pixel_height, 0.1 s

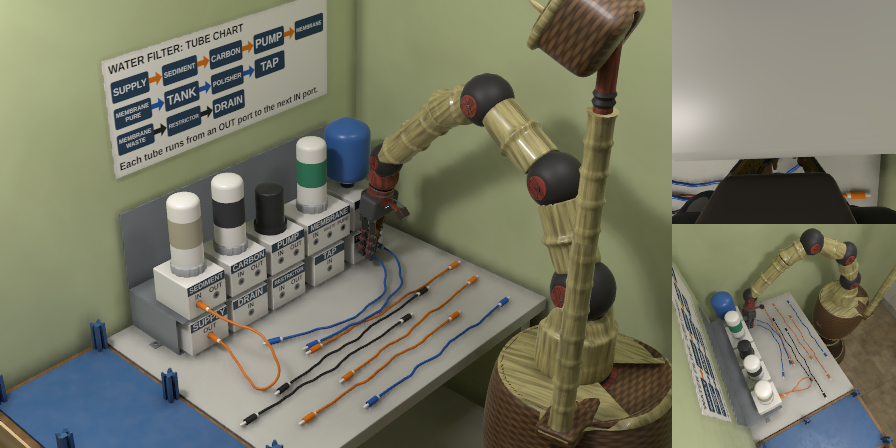R 86 1367 2233, -13 98 13, 69 0 72, 12. Camera 1418, 0 50 87, 100 0 0

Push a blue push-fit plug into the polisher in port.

R371249051499500499515
